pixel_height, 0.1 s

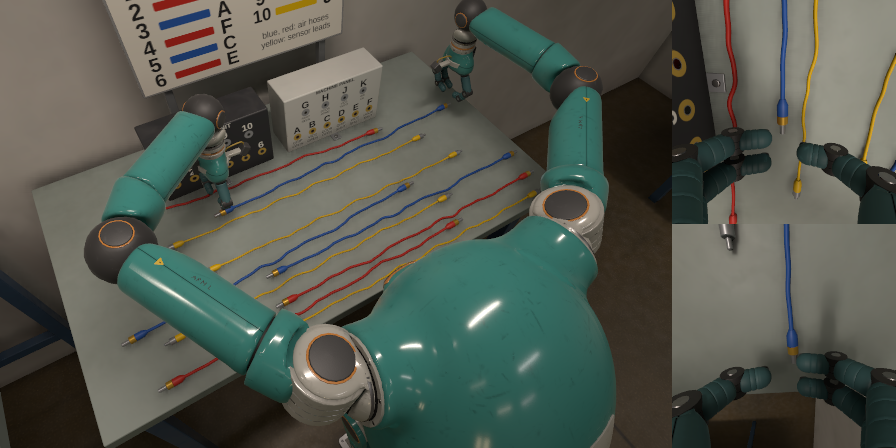R 337 783 966, 6 100 5, -52 -1 85, 21, tips 0 -19 130, 12 18 130, -12 18 130. L -239 781 592, -7 100 -3, 52 1 -86, 20, tips 0 19 130, 12 -18 130, -12 -18 130. Base. Camera 850, 2 83 56, 100 -3 0

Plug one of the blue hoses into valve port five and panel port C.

R449093065500500500499t500500500i500501500m500501500 L218197067500500500501t500499500i500500500m500500500 B500500500
